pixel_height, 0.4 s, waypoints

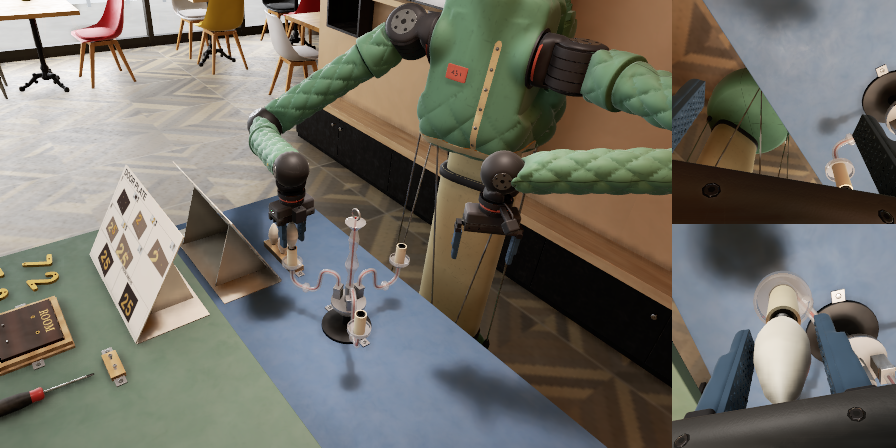R -75 790 1111, 2 100 1, 80 -2 60, 44. L 362 675 920, 0 100 0, -99 0 11, 110. Base. Camera 1028, 3 55 83, 100 -5 0

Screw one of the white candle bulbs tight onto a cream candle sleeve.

R291238238498419500500 L481254352500500500500 B500500500
